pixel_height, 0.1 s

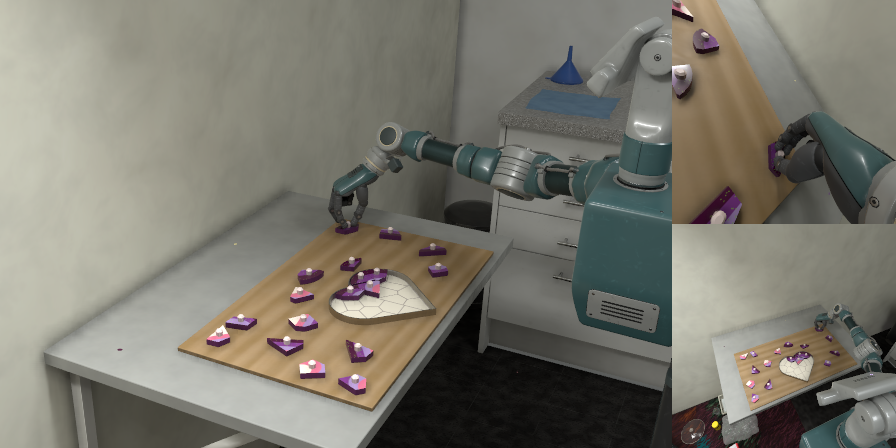R 46 814 1844, 0 100 0, -99 0 -14, 7, tips 15 37 124, 23 58 125, 6 59 125, -10 40 64, -21 39 57. Base. Camera 849, 1 41 91, 100 -2 0

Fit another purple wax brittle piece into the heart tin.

R348221034500500500493t501506498i499498500m500498499r500500497l501501498 B500500500
